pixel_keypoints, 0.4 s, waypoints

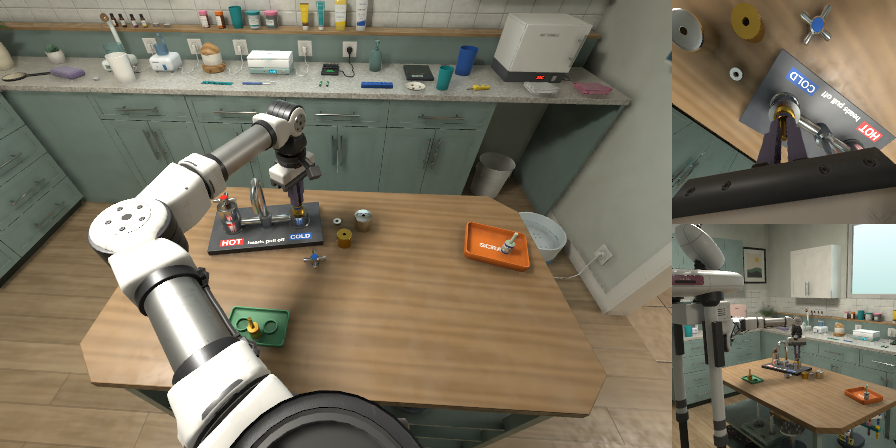R -102 -64 773, 0 69 72, -58 59 -56, 9. Base. Head -4 46. Camera 1461, 0 -70 -72

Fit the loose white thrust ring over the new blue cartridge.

R455405501466456506455470494 B500500500
